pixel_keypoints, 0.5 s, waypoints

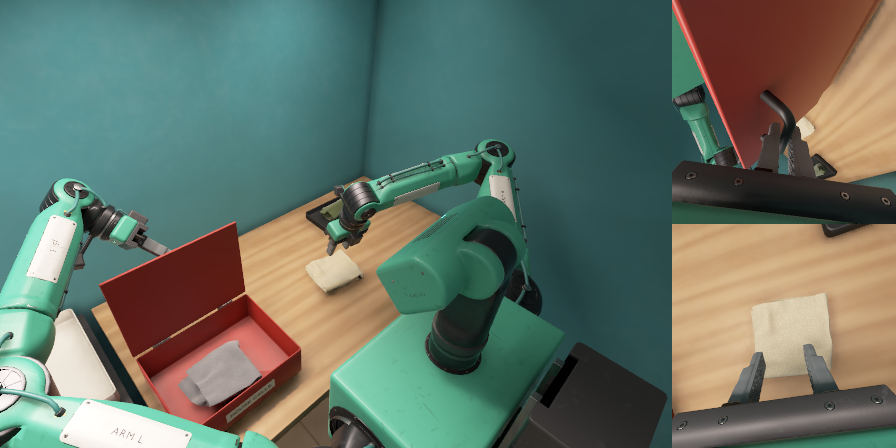R 6 66 1099, -26 58 77, 81 -31 50, 44. L -347 68 824, 73 51 46, -58 9 81, 10. Base. Camera 841, 3 -79 -61

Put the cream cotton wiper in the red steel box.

R524493545503534543521524541 L278502497334545495336545501 B500500500
